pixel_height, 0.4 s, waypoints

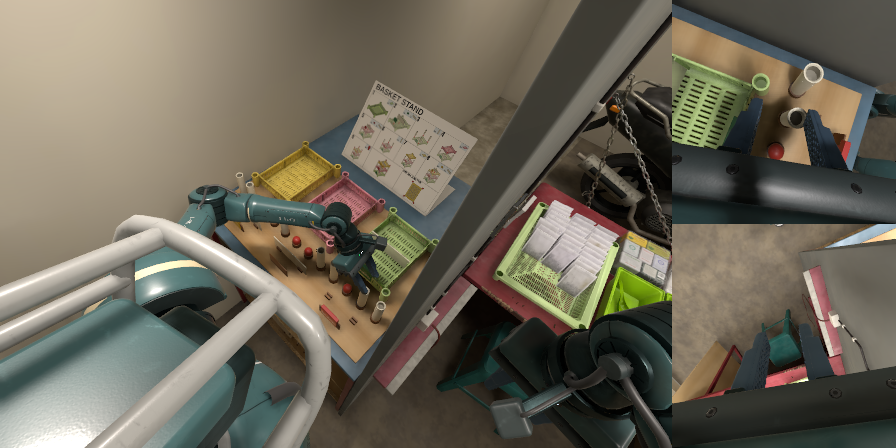R 232 425 54, 0 100 0, -59 0 81, 32. L 124 760 361, 44 84 -32, -59 0 -81, 44. Base. Camera 897, 4 82 58, 100 -5 0

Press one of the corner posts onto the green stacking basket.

R509395471 L364297075496498497500 B500500500
